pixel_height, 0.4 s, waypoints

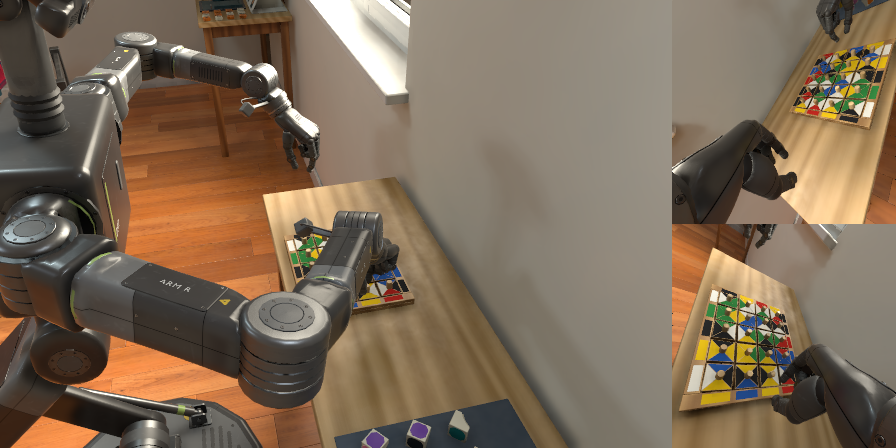R 50 705 785, 0 100 0, 34 0 94, 10, tips 15 29 124, 15 65 126, 6 44 68, -10 40 63, -22 40 55. L -89 663 1163, 0 100 0, -93 0 38, 11, tips 15 -28 125, 15 -66 126, 6 -43 74, -10 -40 66, -21 -39 59. Base. Camera 781, -1 58 81, 100 1 0

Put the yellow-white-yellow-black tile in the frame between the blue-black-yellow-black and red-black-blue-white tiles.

R361309103500531500501t500500500i500499500m500500503r500500503l500500503 L301165118500500500499t500501500i500500500m500500500r500500499l500500500 B500500500
